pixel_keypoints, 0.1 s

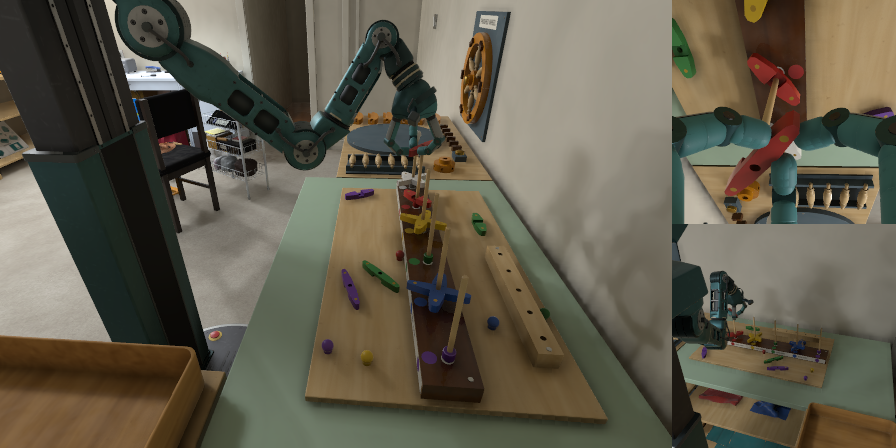R 176 -162 829, 12 78 62, -77 -32 56, 19, tips 0 -19 136, 14 8 136, -15 9 136. Base. Camera 476, -1 -86 -51

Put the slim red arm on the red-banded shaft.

R576320504580398509571395499t500502499i500498500m501497499 B500500500
